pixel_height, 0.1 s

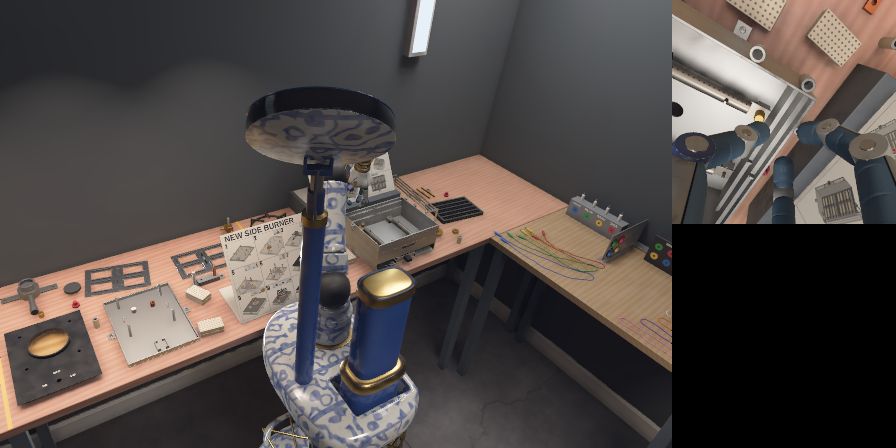R 158 1024 1645, -4 100 5, -57 -7 82, 27, tips 0 -22 147, 19 10 146, -19 10 146. Base. Camera 1202, 5 57 82, 100 -8 0

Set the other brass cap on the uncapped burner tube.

R341202181499495500501t500500500i501500500m499500500 B500500500
